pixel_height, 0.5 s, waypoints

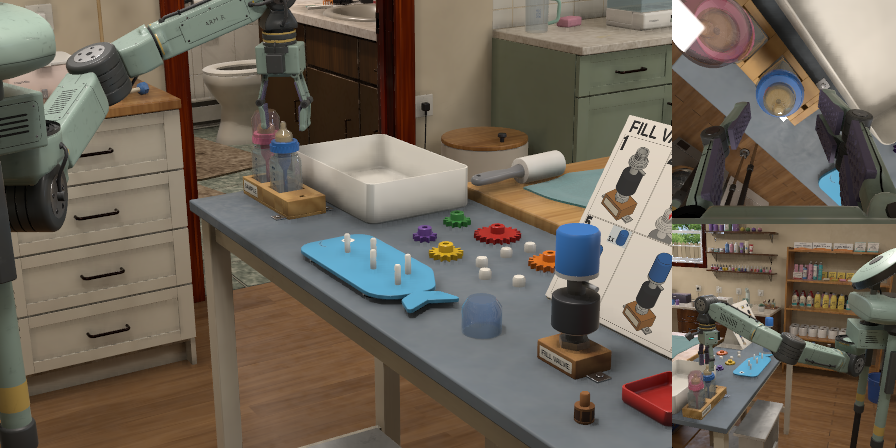R -113 470 2108, 2 100 2, 98 -1 -21, 65. Base. Camera 642, -1 31 95, 100 3 0

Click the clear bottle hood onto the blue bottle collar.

R296117192520517484500 B500500500
